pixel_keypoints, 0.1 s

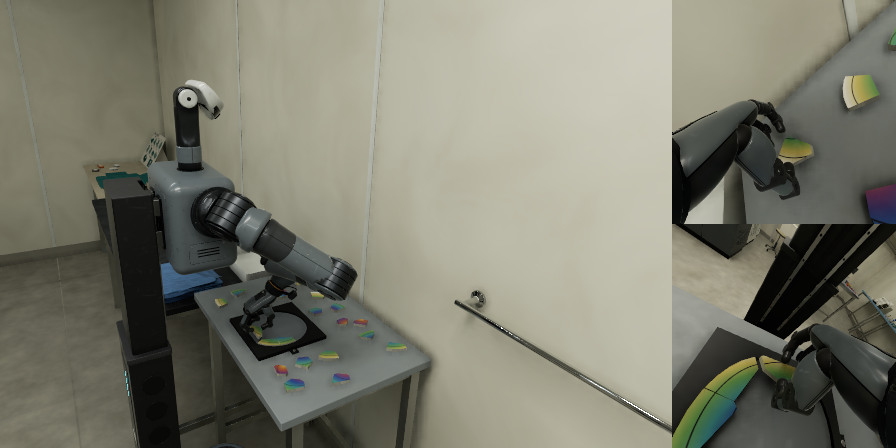R -256 344 1435, -4 94 33, -95 7 -31, 13, tips 18 26 108, 26 65 109, 6 45 63, -14 43 56. L -150 223 1817, -4 94 34, -89 12 -44, 30, tips 17 -15 108, 27 -78 109, 6 -44 75, -13 -41 67. Base. Camera 854, 4 -94 -34

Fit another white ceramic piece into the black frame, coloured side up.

R420607500424655499418657501t504519491i499482490m500500500r500500500 L463539500456581498469577501t500501500i500500500m500500499r500500500 B500500500
